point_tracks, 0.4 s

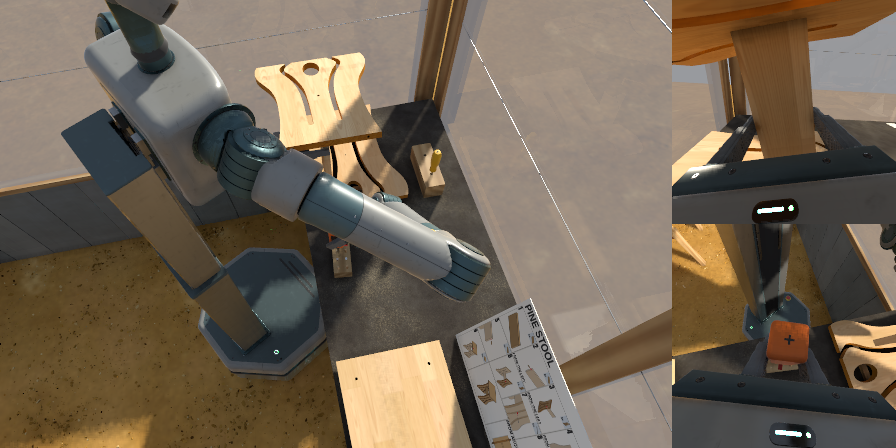R -10 42 1339, -52 33 79, 16 -87 47, 42. L -42 -280 1514, 98 -17 8, 18 74 -64, 100. Base. Camera 2099, -5 -48 -88
0: (354.0, 224.1, 1.244)
1: (330.1, 246.2, 1.324)
2: (333.5, 228.1, 1.353)
10: (287.7, 146.1, 1.504)
11: (325.5, 151.9, 1.475)
12: (319.8, 130.0, 1.553)
base: (0.000, 0.000, 0.000)

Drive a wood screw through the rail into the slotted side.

0: (353.7, 225.6, 1.247)
1: (329.8, 246.0, 1.329)
2: (332.4, 230.8, 1.353)
10: (284.8, 144.9, 1.526)
11: (322.0, 151.7, 1.509)
12: (316.6, 127.4, 1.561)
